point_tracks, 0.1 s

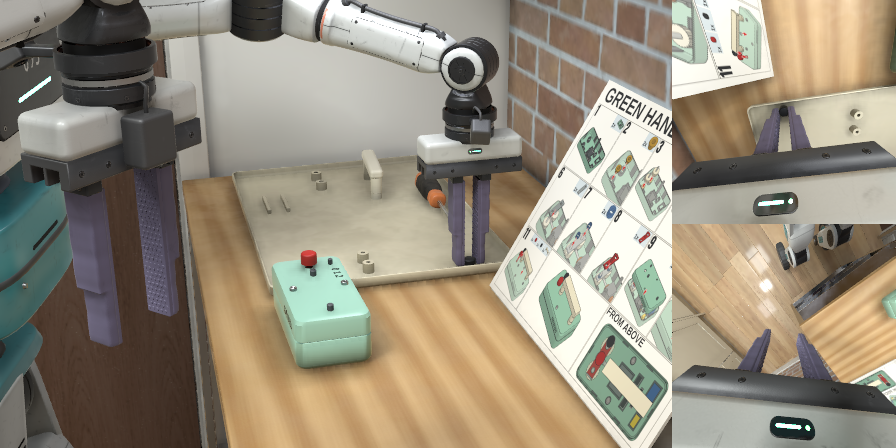R -151 66 788, 3 93 35, 57 -31 76, 49. L 179 40 1415, 4 93 36, -98 10 -16, 16. Base. Camera 574, -3 -93 -36
0: (116.2, 158.0, 0.745)
1: (99.4, 328.4, 0.762)
2: (165.3, 294.3, 0.814)
10: (468.1, 168.1, 1.373)
11: (454.4, 254.1, 1.412)
12: (480.3, 251.3, 1.418)
base: (0.000, 0.000, 0.000)

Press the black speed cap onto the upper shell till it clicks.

10: (468.0, 163.3, 1.370)
11: (460.3, 249.0, 1.411)
12: (474.5, 247.5, 1.415)
